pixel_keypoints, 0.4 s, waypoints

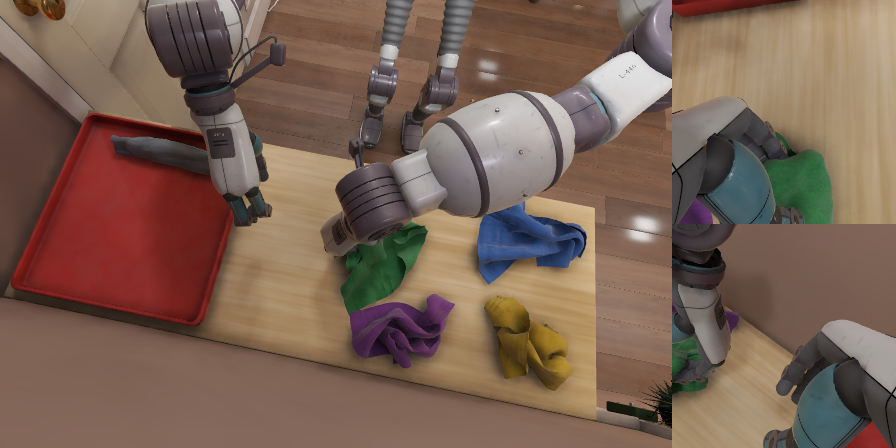R -129 -56 633, 10 28 95, 3 96 -29, 42, tips 22 27 153, 30 89 154, 6 89 154. L 63 13 735, 51 3 86, 77 -45 -44, 44, tips 21 -26 153, 30 -90 155, 6 -90 154. Base. Camera 765, 3 -29 -96

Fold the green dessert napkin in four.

R399403500425423501424477499t500500500i500500500m500499500 L501514495547502494518526498t500500500i500500500m500500500
